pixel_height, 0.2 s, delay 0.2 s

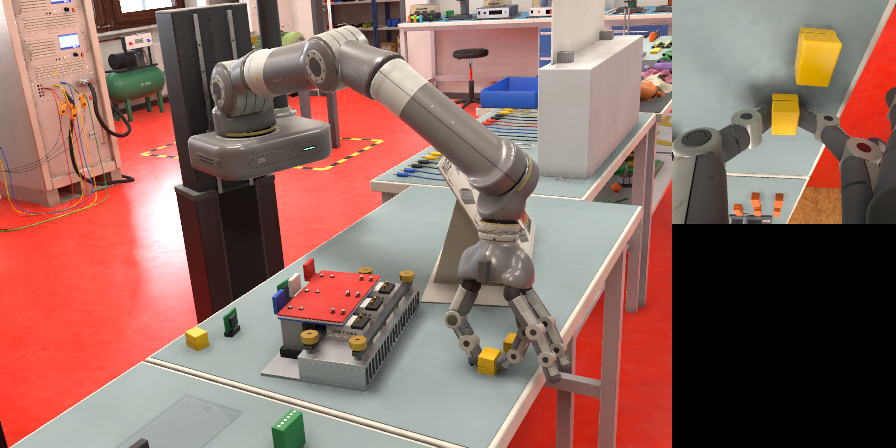R 187 578 977, -13 96 -23, 87 0 -50, 19, tips 0 -22 175, 30 105 171, 0 20 177, -30 104 172. Base. Camera 606, -3 34 94, 100 8 0

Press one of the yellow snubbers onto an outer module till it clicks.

R466317088500522500485t500531485i500492504m500454473r500492504 B500500500
